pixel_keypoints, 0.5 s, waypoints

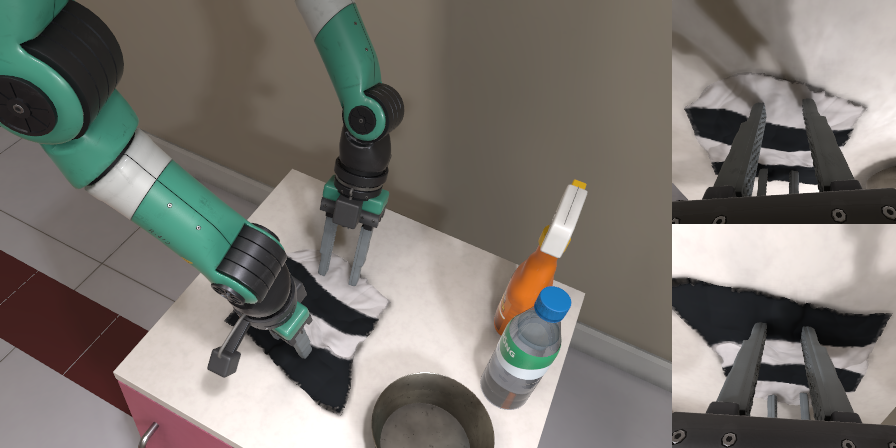R -59 151 799, 11 47 88, -80 -48 36, 33. L 5 67 879, -17 84 52, 93 30 -19, 35. Base. Camera 1451, 7 -67 -74

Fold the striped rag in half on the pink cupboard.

R436625503464683507443661499 L517463503512576505491565501 B500500500
